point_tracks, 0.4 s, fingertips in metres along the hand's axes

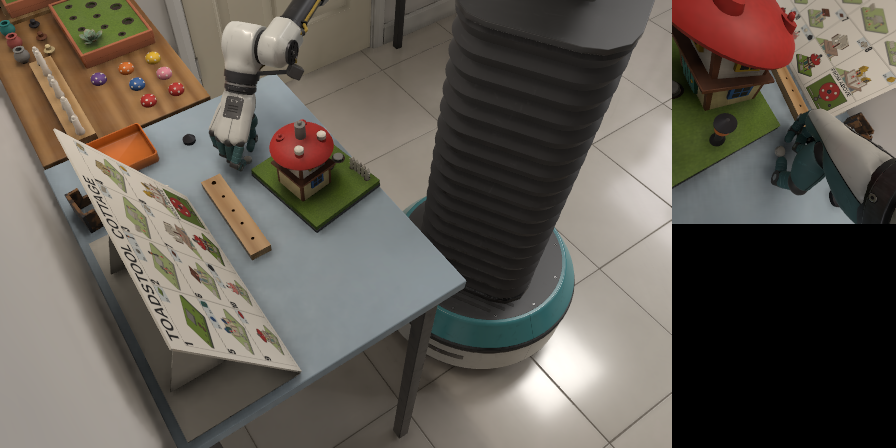R -177 -128 1194, 2 59 80, -29 77 -56, 14, tips 17 27 107, 17 67 108, 7 44 74, -10 40 66, -21 39 59. Base. Camera 1684, -2 -60 -80
0: (236.3, 113.1, 1.098)
1: (248.5, 152.0, 1.204)
2: (242.2, 164.2, 1.185)
3 thumb: (0.017, 0.027, 0.107)
4 index: (0.017, 0.067, 0.108)
5 middle: (0.007, 0.044, 0.074)
6 ring: (-0.010, 0.040, 0.066)
7 little: (-0.021, 0.039, 0.059)
base: (0.000, 0.000, 0.000)

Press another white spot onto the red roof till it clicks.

0: (237.4, 117.7, 1.106)
1: (249.2, 156.2, 1.212)
2: (243.2, 167.7, 1.194)
3 thumb: (0.017, 0.029, 0.107)
4 index: (0.018, 0.064, 0.108)
7 little: (-0.022, 0.040, 0.059)
